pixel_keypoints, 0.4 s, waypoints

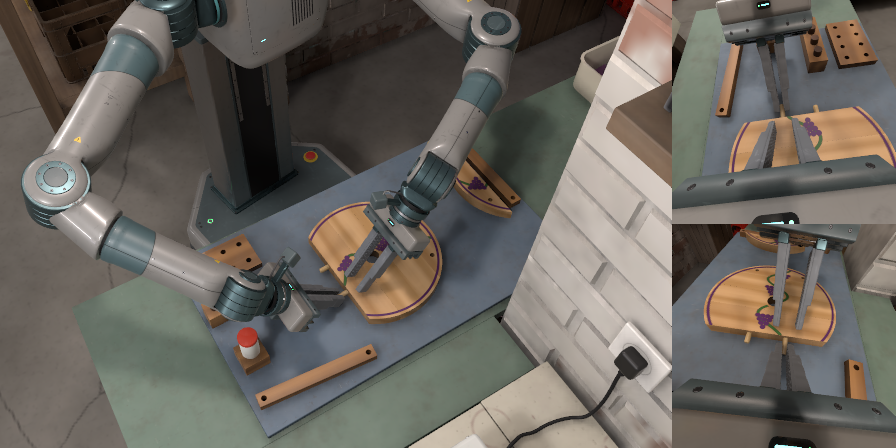R -3 143 1317, 60 10 80, 55 68 -49, 8. L 43 107 1318, -49 73 48, -54 -69 49, 30. Base. Camera 1966, -1 -58 -81

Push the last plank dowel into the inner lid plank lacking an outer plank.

R469599508505592506511604509 L548526516510574518525605516 B500500500
